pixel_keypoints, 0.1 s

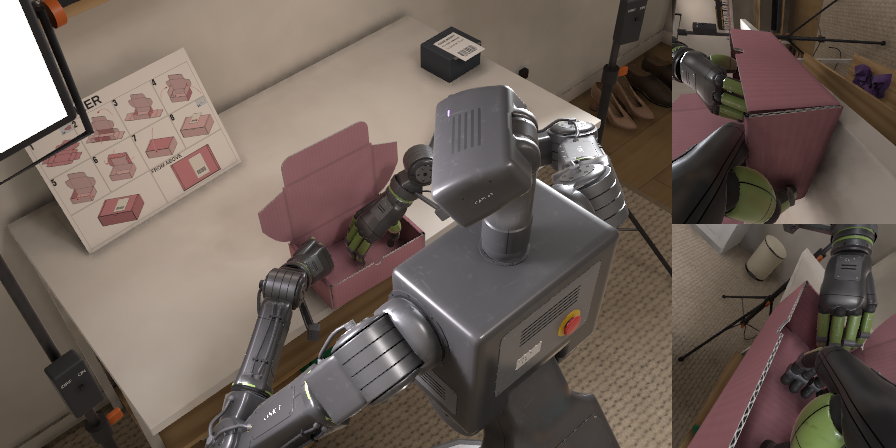R 85 57 1610, -1 60 80, -84 43 -34, 61, tips 13 9 123, 20 86 125, 4 84 125, -13 85 122, -27 87 109. L -67 93 1571, -35 6 93, -83 45 -34, 13, tips 15 -41 123, 20 -70 124, 4 -68 125, -12 -65 121, -27 -68 109. Base. Camera 2017, -9 -69 -72

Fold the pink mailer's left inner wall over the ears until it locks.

R544493506556532505526557506t501501500i501498501m500500500r500500500l500500500 L483567498464568502471561498t505470483i500516496m500511496r500504499l500502500 B500500500
